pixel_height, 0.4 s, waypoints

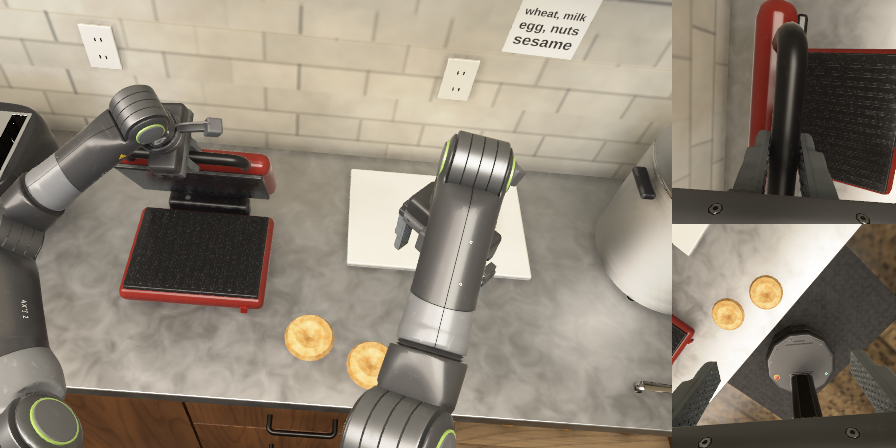R 183 672 410, 0 100 0, 67 0 -74, 110. L -193 800 696, 19 89 41, -5 42 -90, 22. Camera 1137, 6 81 58, 100 -8 0

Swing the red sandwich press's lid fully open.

R433267466500500500500 L200111360515500499494
